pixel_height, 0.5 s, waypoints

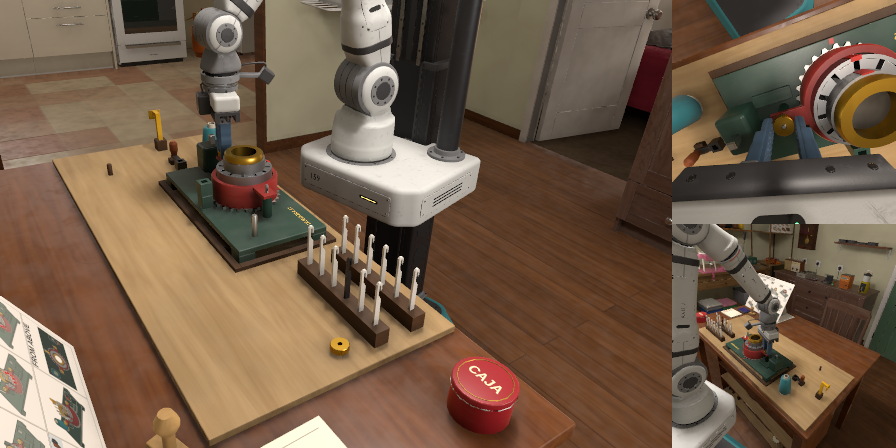R -198 420 1016, 0 100 1, 36 1 -93, 25. Camera 527, 3 49 87, 100 -5 0

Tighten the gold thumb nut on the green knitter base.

R223148107499562500475
